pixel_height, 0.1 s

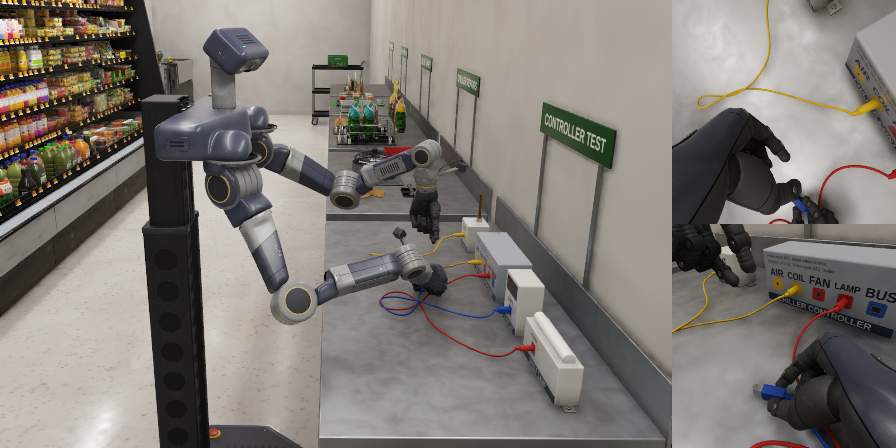R 239 690 1640, -19 76 63, 93 -7 37, 2, tips 16 34 125, 16 60 126, 6 44 74, -10 40 66, -22 39 60. L 282 579 1733, 13 83 -53, 8 -55 -83, 11, tips 15 -28 125, 15 -65 126, 7 -44 74, -10 -41 66, -21 -39 60. Base. Camera 706, 0 30 95, 100 -1 0

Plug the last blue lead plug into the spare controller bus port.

R421286015500500500498t501516494i503484494m500500497r500500497l501500497 L434236126500500500501t500500500i500500500m500500500r500500500l500500500 B500500500
